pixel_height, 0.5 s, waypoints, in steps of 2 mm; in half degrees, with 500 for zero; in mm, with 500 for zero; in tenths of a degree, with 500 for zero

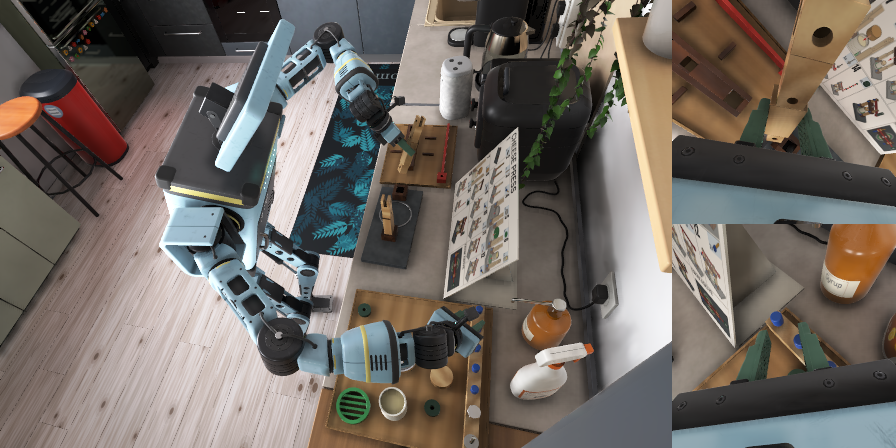R 164 1019 397, 56 65 51, 68 -1 -73, 34. L 65 979 956, 57 81 -12, 24 -30 -92, 33. Base. Camera 2028, -14 81 57, 99 17 0

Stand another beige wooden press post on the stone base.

R471318505 L397154535526540455490
